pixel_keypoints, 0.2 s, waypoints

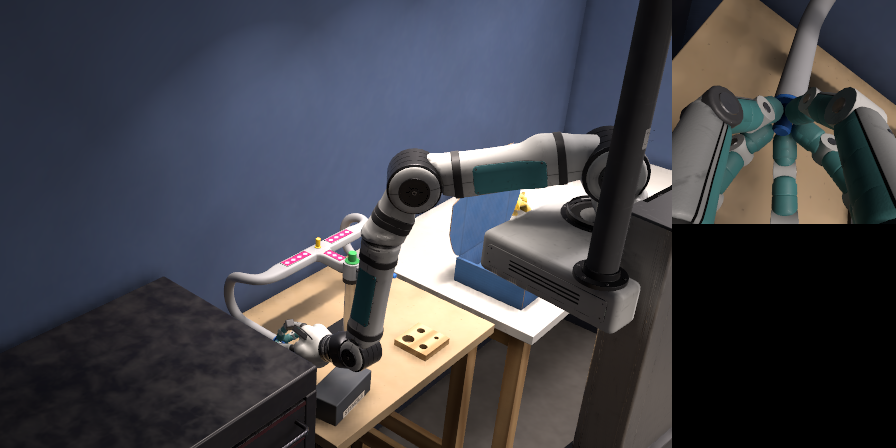R -121 276 1949, -69 4 72, 72 -2 69, 13, tips 0 -15 146, 14 -4 145, 8 11 146, -8 12 147, -15 -5 146. Base. Camera 1251, 4 -88 -47

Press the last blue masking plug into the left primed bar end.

R486685496442681493459678499t500493500i507497501m505507500r494507499l493497500 B500500500
